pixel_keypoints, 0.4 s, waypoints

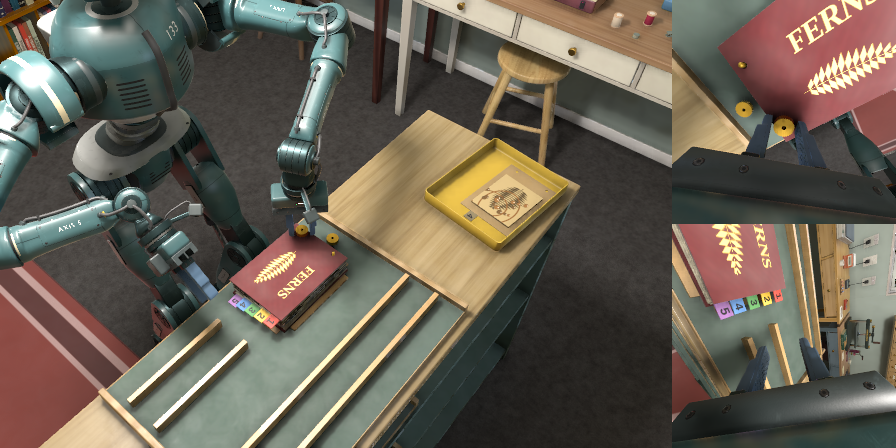R -241 129 1152, 61 78 14, 47 -21 -86, 43. L -72 10 1314, 0 64 76, -100 7 -5, 33. Base. Camera 1085, 0 -65 -76

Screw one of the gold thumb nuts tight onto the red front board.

R329527500 L463448500458518490472493510 B500500500
